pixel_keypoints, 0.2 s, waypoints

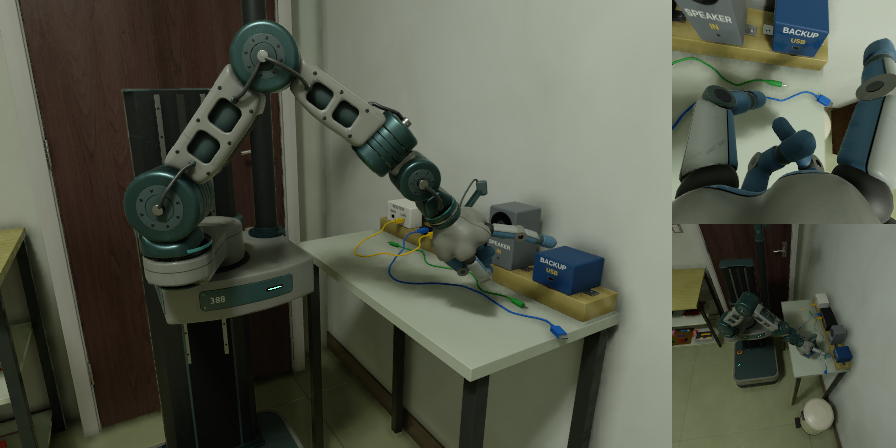R 288 94 835, 62 66 42, -8 59 -81, 19, tips 0 -45 157, 118 0 143, 0 -7 143, 24 0 99. Base. Camera 421, -1 -96 -28

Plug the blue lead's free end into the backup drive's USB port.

R620513510652566503654584509t500500500i500500500m500500500r500500500
